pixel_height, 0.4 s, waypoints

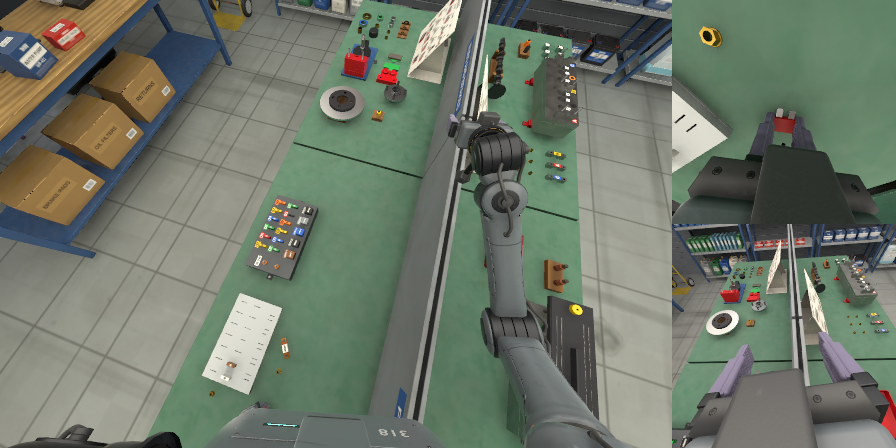R 343 462 450, 23 49 84, 97 -9 -22, 94. L -240 960 -298, 0 100 0, 45 0 -89, 28. Base. Camera 973, 0 93 36, 100 0 0

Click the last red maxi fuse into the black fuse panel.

R472122511 L262412016500500500515 B500500500
